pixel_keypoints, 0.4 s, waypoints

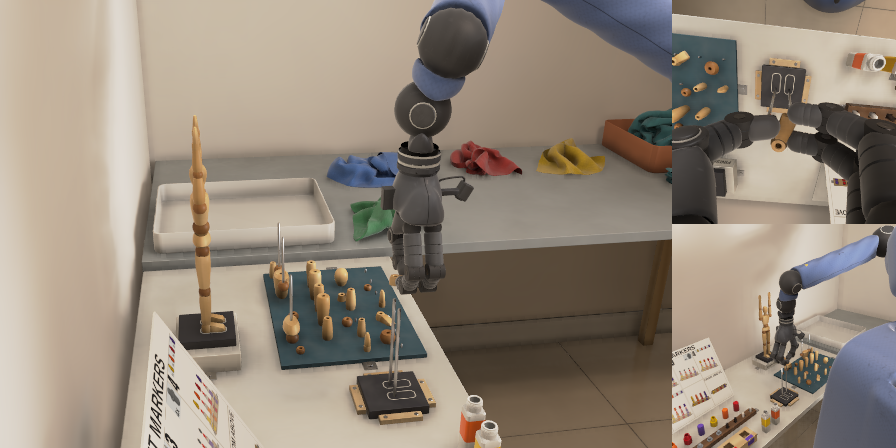R 108 87 1114, -3 92 39, 21 39 -90, 6, tips 0 -15 159, 15 12 160, -15 14 160. Camera 709, 2 -92 -39

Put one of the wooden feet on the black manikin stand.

R579479491572588488575597492t500504498i500499500m500496499
